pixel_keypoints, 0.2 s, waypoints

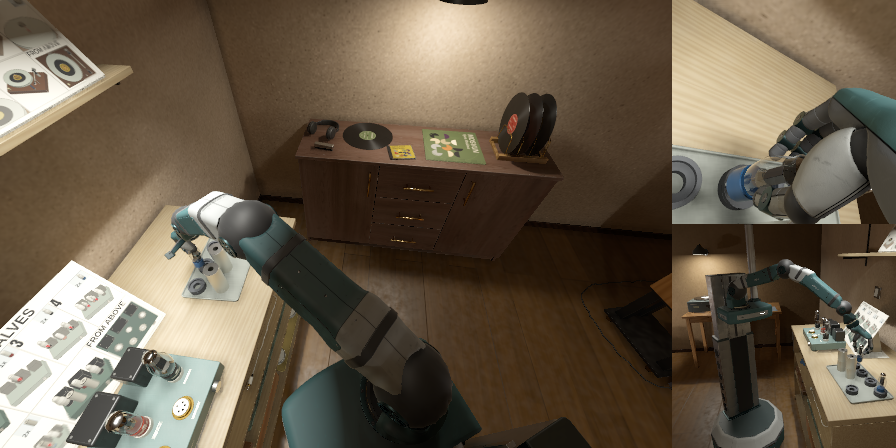R -470 94 916, 7 67 74, -81 -39 43, 27, tips 15 24 124, 22 66 125, 4 66 125. Base. Camera 1704, 0 -66 -75

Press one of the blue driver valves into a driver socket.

R341500493357550470354542472t502523493i499485495m500492497 B500500500
